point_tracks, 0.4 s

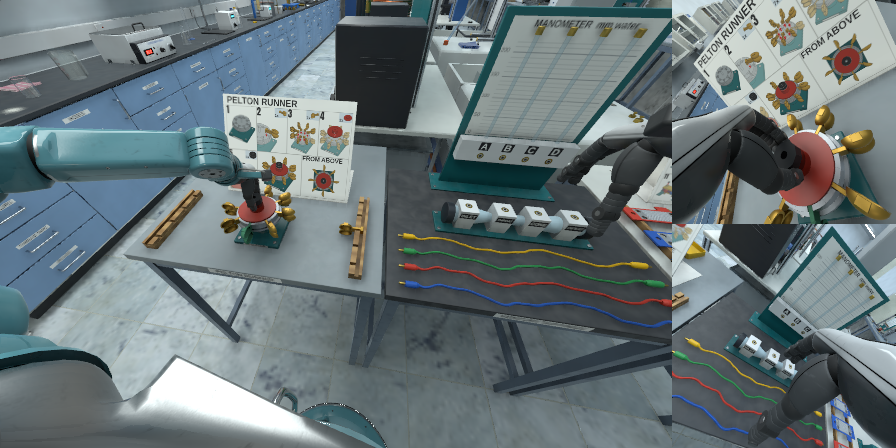R 354 -37 330, 0 68 74, 34 -69 64, 96, tips 15 -12 123, 21 106 124, 4 106 125. L -214 -61 599, 0 68 73, 15 72 -67, 28, tips 15 -25 124, 21 -69 125, 4 -67 124. Base. Camera 1365, 0 -68 -74
0: (671.0, 111.0, 0.241)
1: (596.7, 225.7, 0.293)
2: (568.5, 174.9, 0.366)
3: (0.015, -0.012, 0.123)
4: (0.021, 0.106, 0.124)
5: (0.004, 0.106, 0.125)
10: (239.1, 159.1, 0.512)
11: (252.4, 205.9, 0.583)
12: (254.0, 193.9, 0.615)
13: (0.015, -0.025, 0.124)
14: (0.021, -0.069, 0.125)
15: (0.004, -0.067, 0.124)
base: (0.000, 0.000, 0.000)

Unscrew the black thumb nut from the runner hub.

0: (671.7, 111.3, 0.241)
1: (597.1, 225.8, 0.293)
2: (568.8, 175.1, 0.367)
10: (239.8, 158.4, 0.510)
11: (259.0, 200.8, 0.593)
12: (248.8, 197.3, 0.603)
13: (0.019, -0.039, 0.121)
14: (0.021, -0.057, 0.123)
15: (0.005, -0.063, 0.123)
